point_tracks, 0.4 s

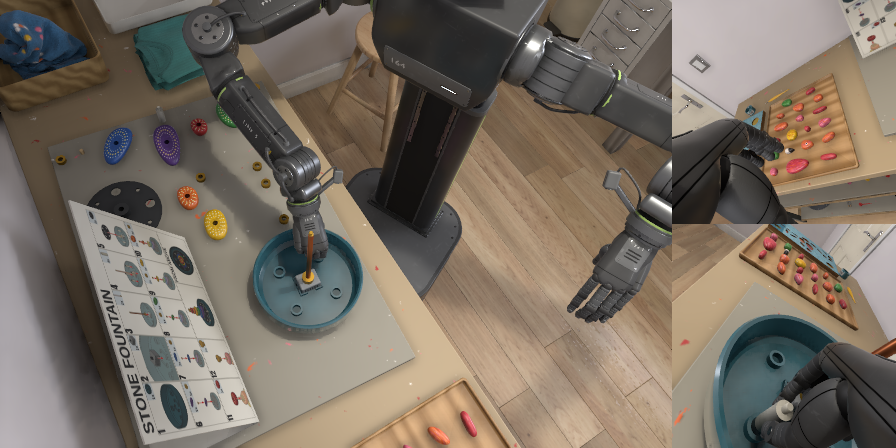R -35 54 1108, 2 42 91, 23 88 -42, 6, tips 13 25 104, 13 48 106, 5 38 53, -8 35 48, -18 34 43. L 391 94 829, -7 47 88, 55 -71 43, 81, tips 13 10 103, 18 -89 104, 3 -90 105, -11 -90 102, -24 -88 86. Base. Camera 1068, 7 -47 -88
0: (315.2, 224.8, 1.000)
1: (316.8, 243.7, 1.113)
2: (319.5, 254.7, 1.103)
3: (0.013, 0.025, 0.104)
4: (0.013, 0.048, 0.106)
5: (0.005, 0.038, 0.053)
6: (-0.008, 0.035, 0.048)
7: (-0.018, 0.034, 0.043)
10: (628.9, 250.7, 0.723)
11: (597.0, 259.5, 0.850)
12: (574.2, 308.8, 0.807)
13: (0.013, 0.010, 0.103)
14: (0.018, -0.089, 0.104)
15: (0.003, -0.090, 0.105)
16: (-0.011, -0.090, 0.102)
17: (-0.024, -0.088, 0.086)
base: (0.000, 0.000, 0.000)

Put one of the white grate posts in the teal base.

0: (315.3, 227.9, 1.008)
1: (316.9, 247.3, 1.121)
2: (319.0, 255.9, 1.113)
3: (0.014, 0.037, 0.101)
4: (0.015, 0.036, 0.101)
5: (0.005, 0.037, 0.053)
6: (-0.008, 0.034, 0.048)
7: (-0.018, 0.034, 0.044)
10: (628.8, 250.4, 0.723)
11: (596.9, 259.3, 0.850)
12: (574.2, 308.6, 0.807)
